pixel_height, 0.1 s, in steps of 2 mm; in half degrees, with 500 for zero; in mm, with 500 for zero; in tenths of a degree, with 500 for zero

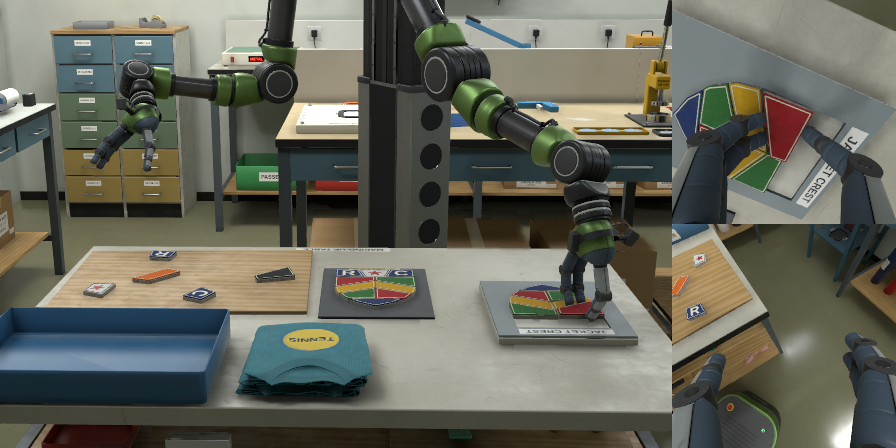R -489 438 2057, -30 76 -58, -87 2 49, 126, tips 0 -75 146, 12 74 147, -12 74 147. L 410 549 1436, -4 99 12, 26 12 -96, 37, tips 0 28 145, 12 -27 147, -12 -25 146. Base. Camera 1435, 0 27 96, 100 0 0

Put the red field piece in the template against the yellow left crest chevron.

R122162499 L583304442501500500485t500495499i500506499m500502500 B500500500
